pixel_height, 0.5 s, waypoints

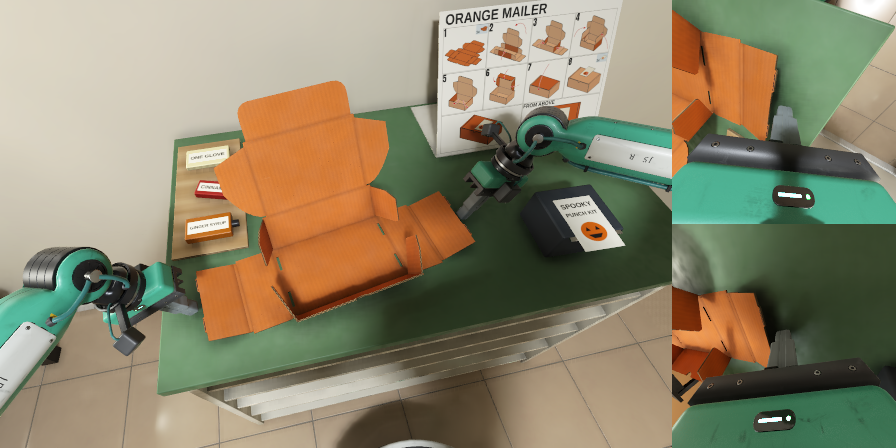R 263 592 430, -38 91 -14, 85 41 33, 0. L -261 590 225, 36 92 15, -86 39 -34, 0. Base. Camera 612, -1 83 56, 100 1 0

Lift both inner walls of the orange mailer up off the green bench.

R446211048500500500520 L212290050501500499520 B500500500
